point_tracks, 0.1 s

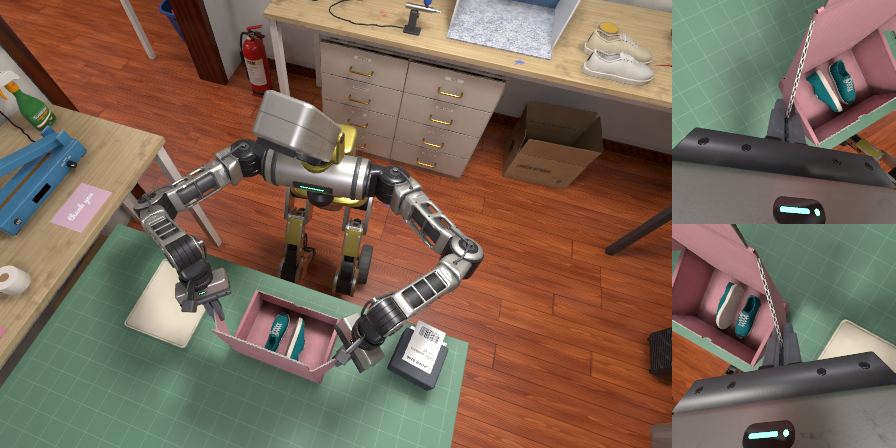R -286 223 903, 16 79 60, -93 32 -17, 2. L 7 313 860, -43 63 64, -50 -76 41, 2. Base. Camera 1917, 0 -48 -88
0: (198.6, 280.5, 0.832)
1: (221.9, 313.1, 0.905)
2: (212.9, 316.4, 0.901)
10: (363.2, 335.6, 0.783)
11: (335.8, 354.0, 0.865)
12: (340.6, 362.7, 0.856)
base: (0.000, 0.000, 0.000)

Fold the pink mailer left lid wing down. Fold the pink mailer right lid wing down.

0: (206.3, 279.9, 0.832)
1: (225.2, 314.2, 0.904)
2: (216.9, 316.0, 0.902)
10: (356.9, 328.7, 0.790)
11: (332.3, 352.0, 0.867)
12: (338.0, 359.1, 0.859)
